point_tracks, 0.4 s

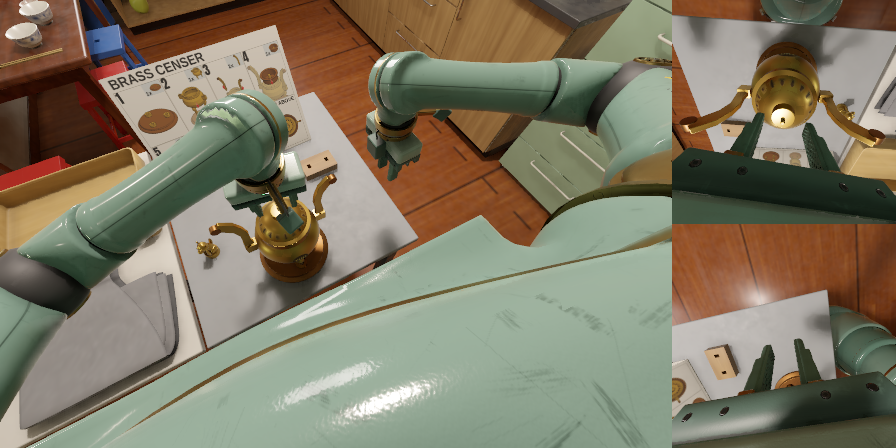R 110 -118 578, 8 40 91, 47 79 -39, 28. L -108 -35 486, -5 29 96, -95 28 -14, 52. Base. Camera 656, 0 -44 -90
0: (392.9, 127.1, 0.468)
1: (380.5, 159.9, 0.587)
2: (392.8, 175.8, 0.569)
10: (260.9, 172.5, 0.372)
11: (255.1, 209.3, 0.481)
12: (294.2, 198.4, 0.491)
base: (0.000, 0.000, 0.000)

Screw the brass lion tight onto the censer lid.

10: (221.9, 150.7, 0.380)
11: (223.3, 204.4, 0.479)
12: (259.6, 177.9, 0.504)
